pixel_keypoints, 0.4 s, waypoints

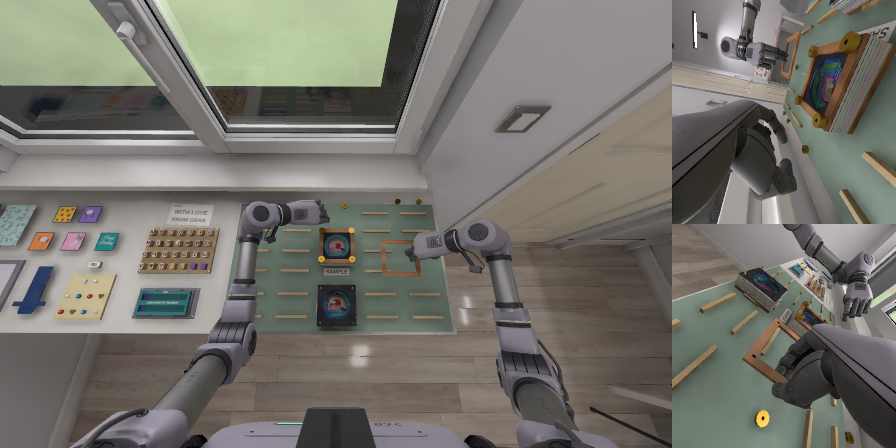R 268 111 740, 0 36 93, -100 1 0, 9, tips 15 33 124, 21 57 125, 5 57 126, -12 42 56, -28 39 51. L -63 -41 772, 26 -27 93, -96 -14 23, 11, tips 15 -28 108, 23 -65 109, 5 -44 74, -11 -40 66, -27 -38 60. Base. Head 0 69. Camera 814, 0 -36 -93

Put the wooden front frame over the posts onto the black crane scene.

R569597416561601429554601429t502515496i499492497m500492497r500500500l500500500 L467494500476480501486482498t500500500i500500500m500500500r500500500l500500500 B500500500 E499500
